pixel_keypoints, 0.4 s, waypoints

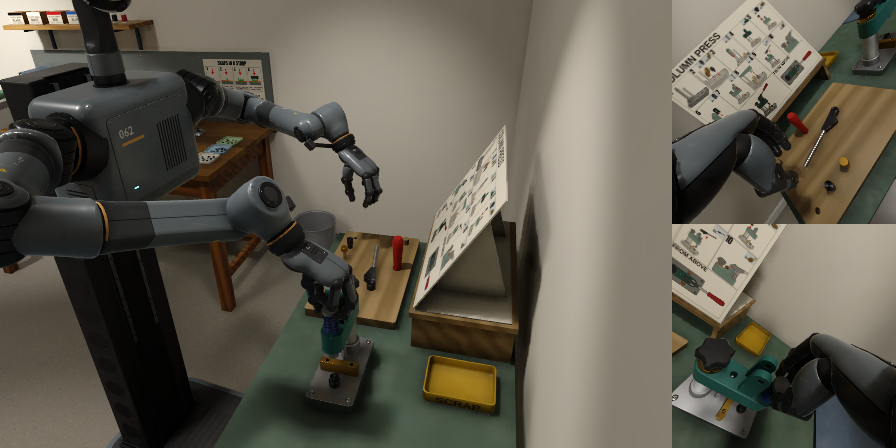R -9 143 843, 6 88 47, 93 12 -34, 22, tips 17 25 123, 25 63 125, 6 63 125, -14 43 56. L 63 -66 1287, 3 87 48, -80 -27 54, 31, tips 17 -23 124, 26 -70 125, 6 -71 125, -13 -41 66. Base. Camera 742, -4 -87 -48

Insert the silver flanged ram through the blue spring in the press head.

R489533498487622495501625501t501516496i499490497m500493497r500500500 L522397500514457502532465498t500501500i500500500r500500499 B500500500
